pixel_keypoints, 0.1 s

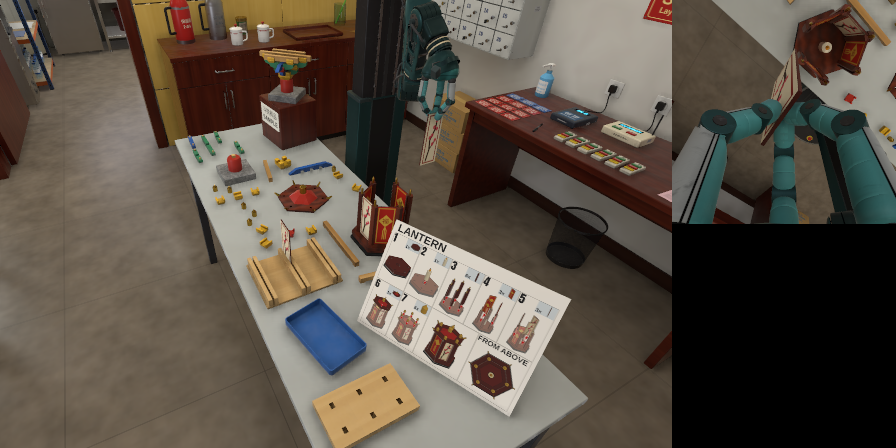R 270 -302 1102, -2 87 49, -62 -39 67, 1, tips 0 -11 153, 6 4 150, -7 4 149. Base. Camera 896, 2 -78 -62

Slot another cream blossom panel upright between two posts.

R604266499602338496593334502t500524486i483488486m517489487 B482500501
